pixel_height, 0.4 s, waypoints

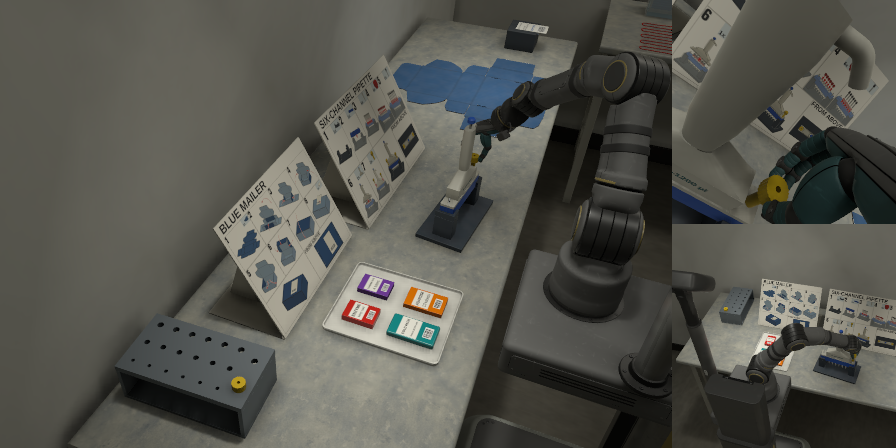R 356 840 1309, 1 100 -1, -73 2 69, 15, tips 10 25 104, 19 54 105, 5 53 104. Base. Camera 991, 1 63 78, 100 -2 0

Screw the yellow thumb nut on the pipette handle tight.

R473155151501528501487t500499500i499500500m501500500 B500500500
